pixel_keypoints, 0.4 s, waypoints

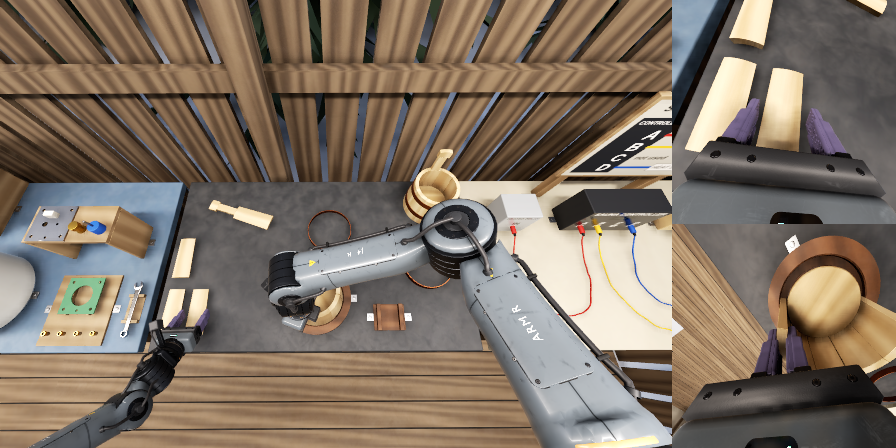R -87 245 717, -2 47 88, 34 -82 45, 13. L -447 287 835, -2 -39 92, 100 -3 1, 67. Base. Head 0 66. Camera 1709, 0 -41 -91

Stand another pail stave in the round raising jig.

R464621511464648504471620515 L340678515367633513352634513 B500500500
